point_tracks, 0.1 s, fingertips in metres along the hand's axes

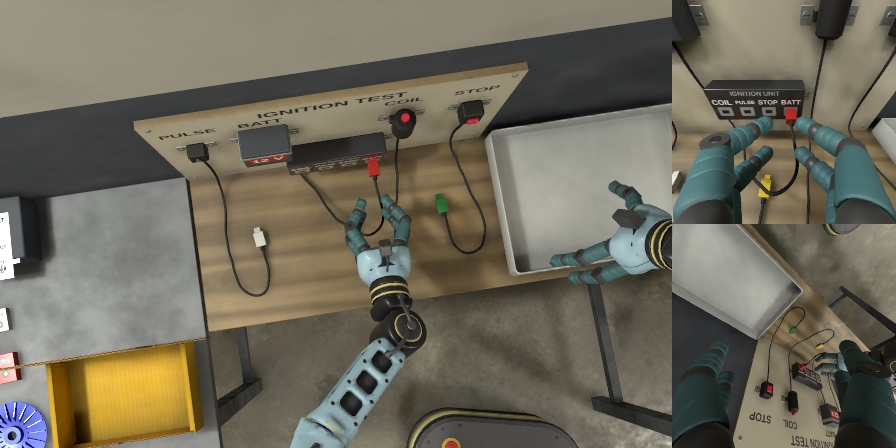R 357 12 999, -26 -9 96, -64 76 -10, 112, tips 19 -66 131, 19 66 131, -19 66 131, -19 -66 131. L 62 -22 1192, -13 -86 50, 99 -14 2, 23, tips 19 20 131, 19 -19 131, -19 -20 131, -19 20 131. Base. Camera 1317, -1 -13 -99
0: (655.7, 241.3, 0.884)
1: (624.6, 195.0, 1.006)
2: (566.8, 268.6, 0.993)
3 thumb: (0.019, -0.066, 0.131)
4 index: (0.019, 0.066, 0.131)
5 middle: (-0.019, 0.066, 0.131)
6 ring: (-0.019, -0.066, 0.131)
10: (385.4, 275.1, 1.132)
11: (386.0, 207.8, 1.193)
12: (360.2, 211.4, 1.192)
13 thumb: (0.019, 0.020, 0.131)
14 index: (0.019, -0.019, 0.131)
15 middle: (-0.019, -0.020, 0.131)
16 ring: (-0.019, 0.020, 0.131)
base: (0.000, 0.000, 0.000)

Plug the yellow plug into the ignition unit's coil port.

0: (655.8, 241.7, 0.884)
1: (624.8, 195.2, 1.006)
2: (566.9, 268.9, 0.992)
10: (375.7, 316.8, 1.131)
11: (373.7, 248.4, 1.193)
12: (360.3, 249.7, 1.192)
13 thumb: (0.019, 0.012, 0.130)
14 index: (0.019, -0.010, 0.128)
15 middle: (-0.019, -0.010, 0.129)
16 ring: (-0.019, 0.010, 0.129)
